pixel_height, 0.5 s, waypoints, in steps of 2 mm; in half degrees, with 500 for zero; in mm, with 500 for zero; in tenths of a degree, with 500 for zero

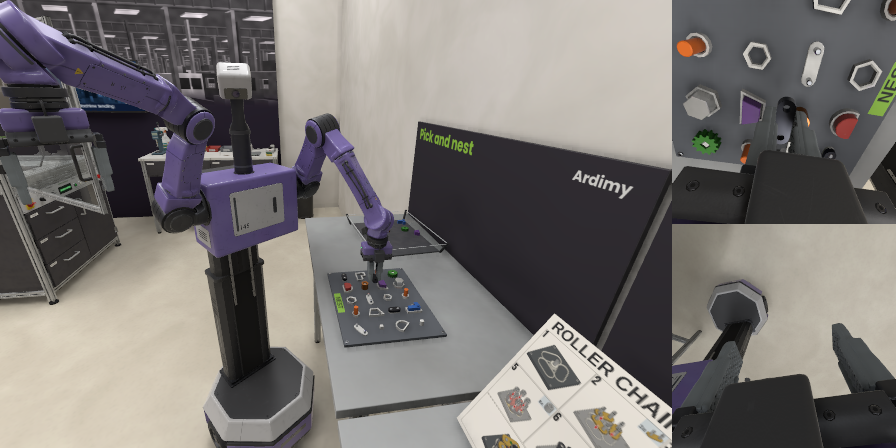R -434 146 479, 0 100 0, -71 0 -70, 94. L 139 562 884, -1 100 1, -99 0 -14, 17. Base. Camera 1515, 1 39 92, 100 -1 0

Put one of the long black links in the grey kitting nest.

R068188684500500500500 L370288467498499499483 B500500500
